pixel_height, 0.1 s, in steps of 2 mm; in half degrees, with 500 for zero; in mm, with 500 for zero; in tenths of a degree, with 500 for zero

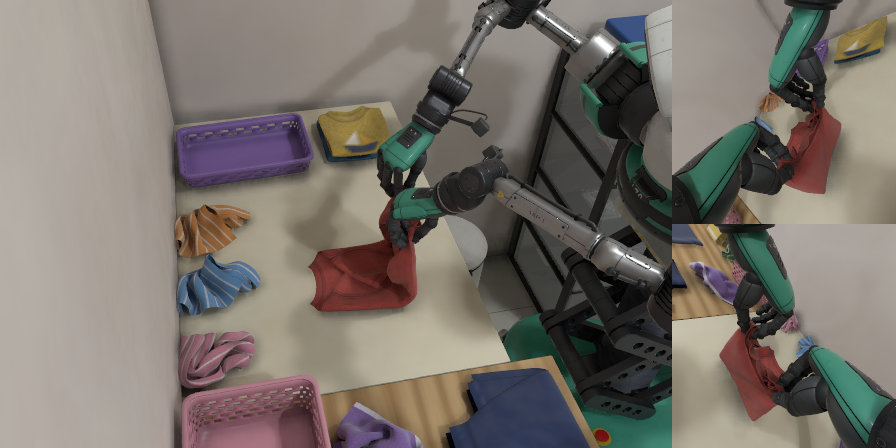R 127 827 942, -3 100 -1, -79 -3 -61, 1, tips 15 36 126, 20 53 126, 4 52 126, -13 47 122, -28 49 109. L 138 828 827, -4 100 0, 85 3 -52, 0, tips 16 -40 123, 21 -56 125, 4 -55 125, -13 -51 121, -27 -53 109. Base. Camera 1772, 0 69 72, 100 0 0

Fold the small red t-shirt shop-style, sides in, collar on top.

R408191472500500500499t502522491i500488495m501493497l500500500 L419234472500500500499t501487495i499508497m500503499r500499500l500500500 B513501500
